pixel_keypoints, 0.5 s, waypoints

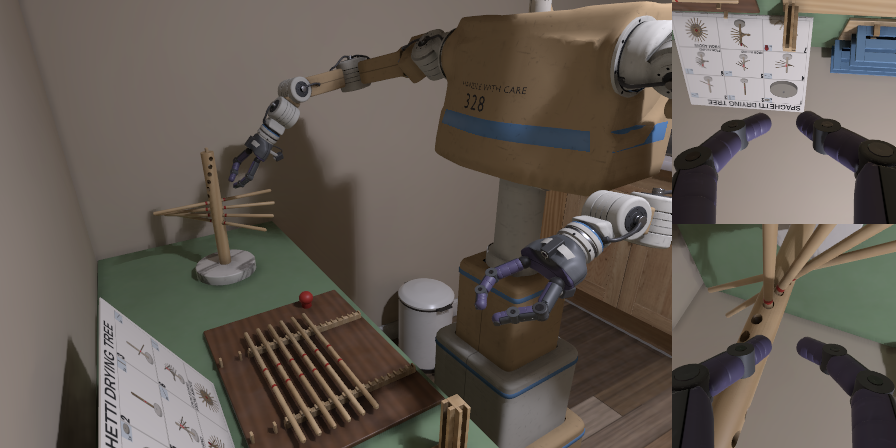R -287 -123 1249, -61 77 17, 51 55 -66, 18, tips 0 -18 146, 0 17 146. L 223 121 627, -81 57 -11, 41 44 -80, 18, tips 0 17 146, 0 -17 146. Base. Camera 654, -5 -92 -39

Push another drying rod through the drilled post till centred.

R453397425425452395434460407t500500500i500500500 L719552500666639497645613502t500500500i500500500 B500500500
